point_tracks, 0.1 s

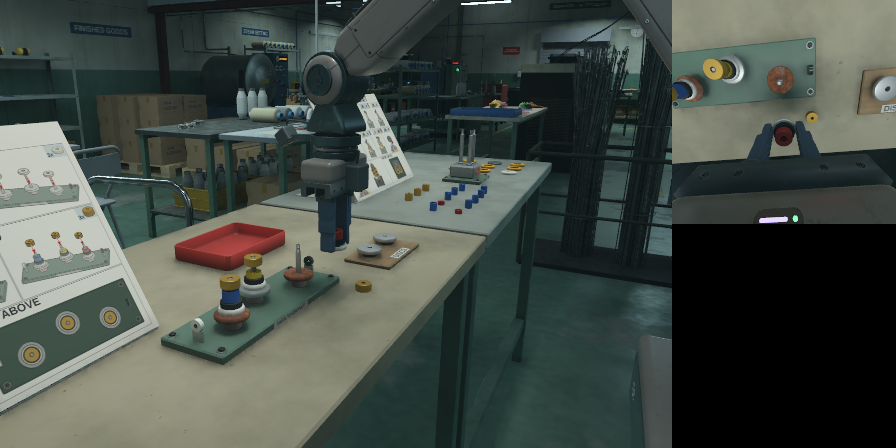R -1 23 764, 0 96 27, 48 -23 85, 33. Base. Camera 326, 0 -96 -27
0: (334.5, 156.1, 0.732)
1: (325.2, 243.5, 0.742)
2: (342.5, 234.1, 0.787)
base: (0.000, 0.000, 0.000)

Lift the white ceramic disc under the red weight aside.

0: (342.4, 190.1, 0.740)
1: (338.8, 272.7, 0.764)
2: (345.1, 268.4, 0.781)
